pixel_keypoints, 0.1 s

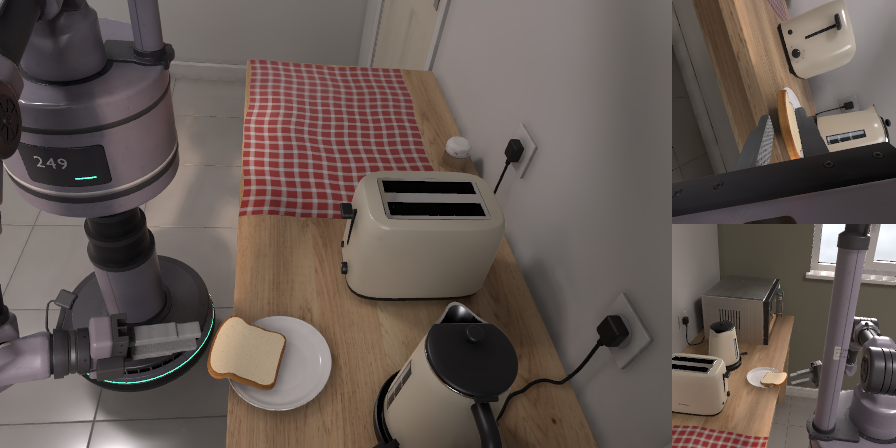R -231 178 806, 88 -2 48, 36 -63 -69, 30. Camera 764, 12 -70 -71

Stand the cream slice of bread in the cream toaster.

R274683501354678501359656501
